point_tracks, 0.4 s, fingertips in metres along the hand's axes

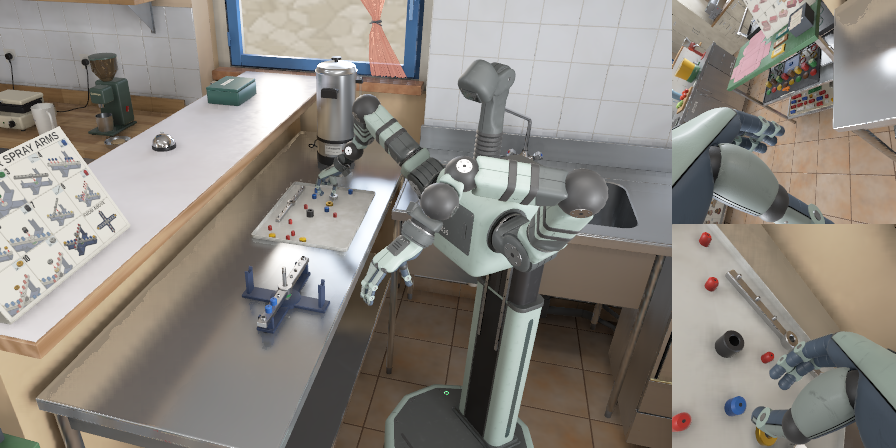R -34 -115 2101, 0 88 48, -96 -14 26, 27, tips 13 19 104, 20 59 105, 5 59 105, -8 34 55. L 101 127 1108, 0 87 49, 90 -21 38, 81, tips 13 10 103, 18 -89 104, 3 -89 105, -11 -90 102. Base. Camera 1005, 0 -87 -49
0: (325.8, 162.2, 2.044)
1: (331.9, 192.9, 2.095)
2: (319.9, 191.3, 2.107)
3 thumb: (0.013, 0.019, 0.104)
4 index: (0.020, 0.059, 0.105)
5 middle: (0.005, 0.059, 0.105)
6 ring: (-0.008, 0.034, 0.055)
10: (389.0, 234.7, 1.049)
11: (408.0, 280.9, 1.127)
12: (363.6, 293.9, 1.089)
13 thumb: (0.013, 0.010, 0.103)
14 index: (0.018, -0.089, 0.104)
15 middle: (0.003, -0.089, 0.105)
16 ring: (-0.011, -0.090, 0.102)
base: (0.000, 0.000, 0.000)

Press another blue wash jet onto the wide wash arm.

0: (326.3, 165.6, 2.058)
1: (332.3, 196.0, 2.110)
2: (320.3, 194.3, 2.122)
10: (389.1, 235.1, 1.049)
11: (408.1, 281.4, 1.126)
12: (363.7, 294.3, 1.088)
